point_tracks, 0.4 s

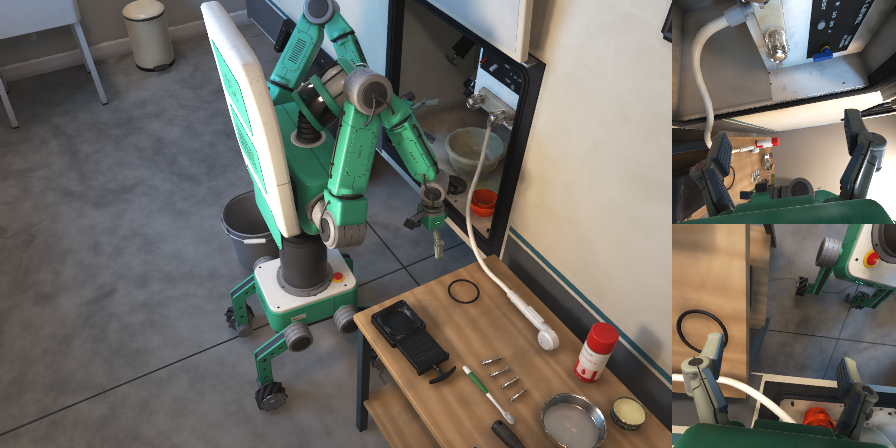R 270 52 1860, 1 72 69, -39 -63 67, 116. L 308 -309 1916, 91 28 -31, 0 -74 -68, 116. Base. Camera 2037, -1 -72 -69
0: (430.3, 210.8, 1.777)
1: (438.0, 256.2, 1.814)
2: (415.5, 226.2, 1.905)
10: (399.1, 112.3, 1.953)
11: (438.7, 101.9, 1.870)
12: (433.9, 139.7, 1.962)
base: (0.000, 0.000, 0.000)

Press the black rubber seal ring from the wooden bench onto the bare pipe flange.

0: (430.3, 210.8, 1.777)
1: (438.0, 256.1, 1.814)
2: (415.5, 226.1, 1.905)
10: (398.9, 112.6, 1.950)
11: (438.5, 102.2, 1.868)
12: (433.9, 139.6, 1.961)
